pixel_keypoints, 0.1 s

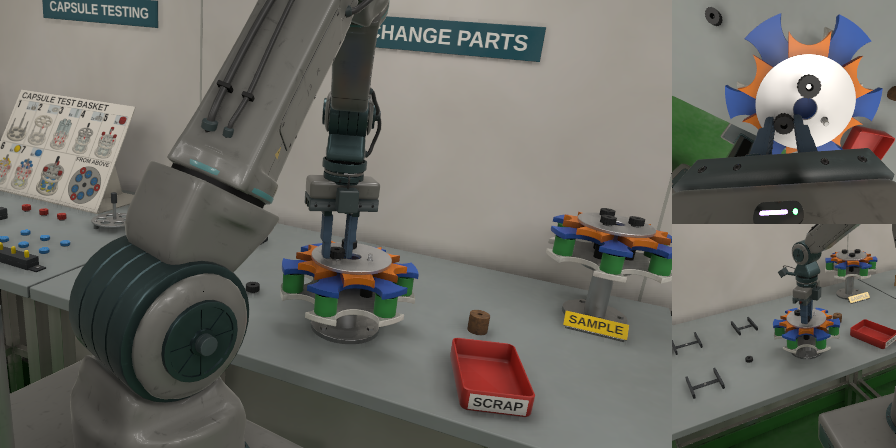R 2 42 943, -8 95 32, 97 1 23, 26. Base. Camera 476, 8 -95 -30

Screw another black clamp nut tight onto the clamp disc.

R507435502495538510506541493 B500500500
